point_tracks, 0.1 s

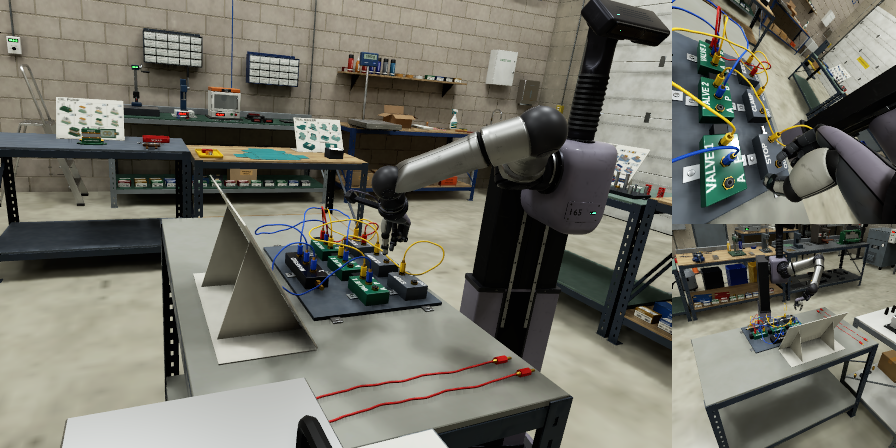R 124 57 1086, -14 94 32, 53 -20 82, 11, tips 12 23 104, 13 56 105, 5 37 62, -8 34 55. Base. Camera 503, 8 -95 -29
0: (397.3, 198.8, 1.047)
1: (384.8, 249.2, 1.073)
2: (390.7, 245.9, 1.099)
3: (0.012, 0.023, 0.104)
4: (0.013, 0.056, 0.105)
5: (0.005, 0.037, 0.062)
6: (-0.008, 0.034, 0.055)
base: (0.000, 0.000, 0.000)

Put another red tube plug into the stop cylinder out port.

0: (412.3, 195.9, 1.004)
1: (410.6, 250.9, 1.019)
2: (413.5, 246.8, 1.048)
